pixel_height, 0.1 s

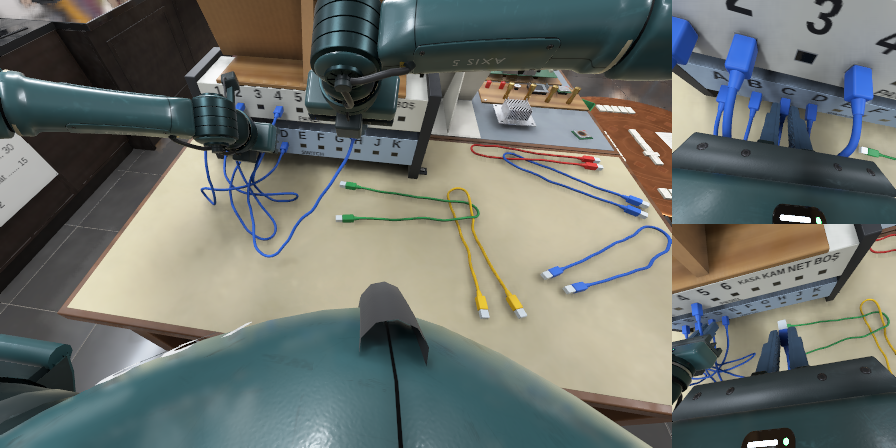R 30 270 410, 10 80 59, 99 -1 -15, 13. L -154 388 518, 10 71 69, 99 1 -15, 13. Base. Head 8 52. Camera 464, 0 79 62, 100 0 0

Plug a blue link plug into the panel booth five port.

R354125194500500500487 L264144076500500500510 B500500500
